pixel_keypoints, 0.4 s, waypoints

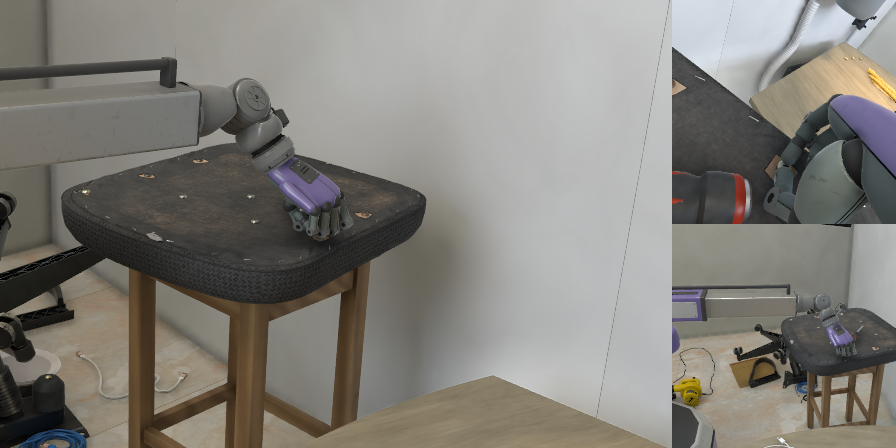R -25 22 1610, 1 86 51, 91 20 -36, 0, tips 18 38 103, 20 57 103, 7 34 79, -8 30 71, -18 31 64. Camera 783, 7 -93 -35

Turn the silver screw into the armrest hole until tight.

R479415500475520500487524499t500502499i500497499m500500500r500500499l500500501
